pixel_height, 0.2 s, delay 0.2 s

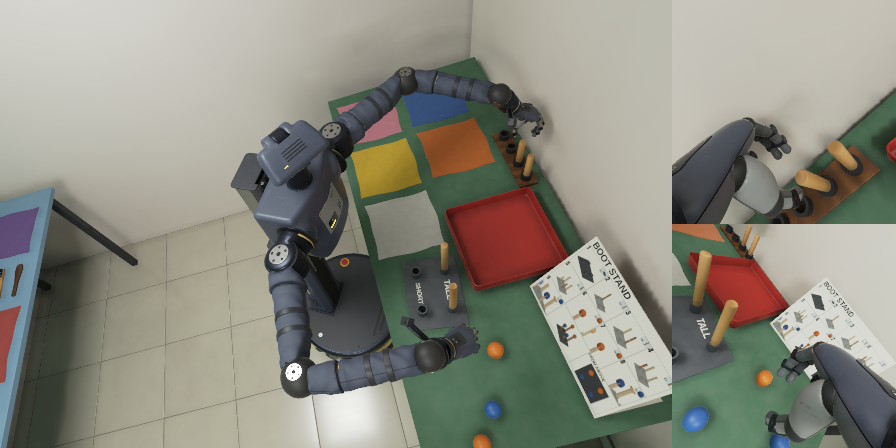R 70 1236 331, 0 100 0, 81 0 59, 45, tips 15 17 124, 24 77 125, 6 77 125, -10 40 66, -21 39 60. L 408 1300 1079, 0 100 0, -100 0 -5, 44, tips 15 -17 124, 24 -76 125, 6 -77 125, -10 -40 66, -22 -40 59. Base. Camera 1489, -18 84 51, 98 21 0

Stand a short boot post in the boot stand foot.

R456344253500500500499i500500500m500500500r500499500l500500499 L523135171500499500501t500500500m500500500r500501499l500500500 B500500500
